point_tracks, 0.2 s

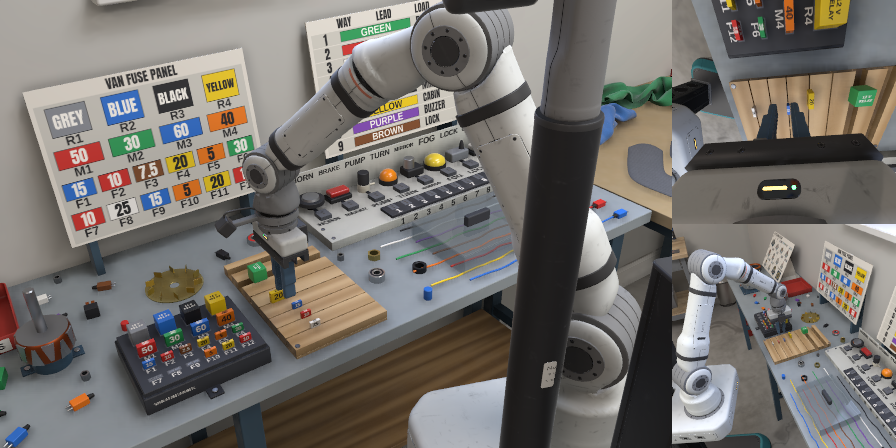R -86 106 1111, 6 87 50, -52 -40 76, 18. Camera 725, -5 -86 -50
0: (277.2, 224.2, 1.052)
1: (289.4, 290.6, 1.097)
2: (279.1, 280.0, 1.126)

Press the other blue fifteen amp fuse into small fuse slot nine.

0: (286.9, 228.5, 1.072)
1: (298.8, 293.4, 1.118)
2: (288.4, 282.9, 1.147)
